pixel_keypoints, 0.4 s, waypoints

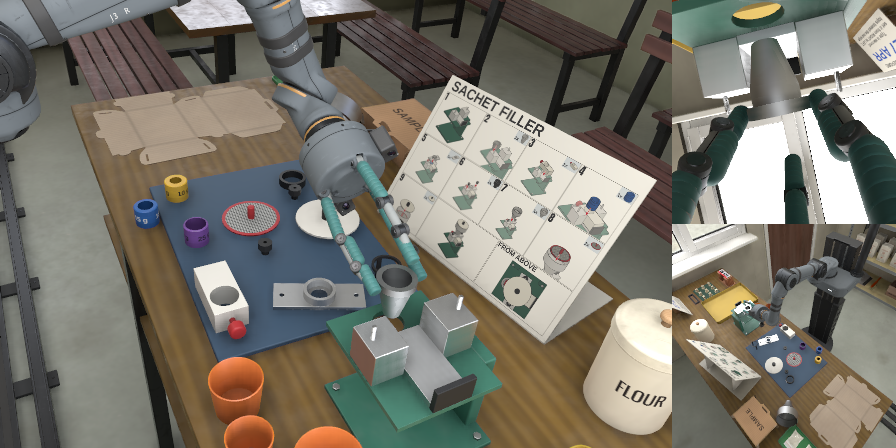R 75 54 734, 40 80 -45, 67 8 74, 59. Base. Camera 710, 7 -80 -60

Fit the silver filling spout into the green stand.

R518474519541588525576589516 B500500500
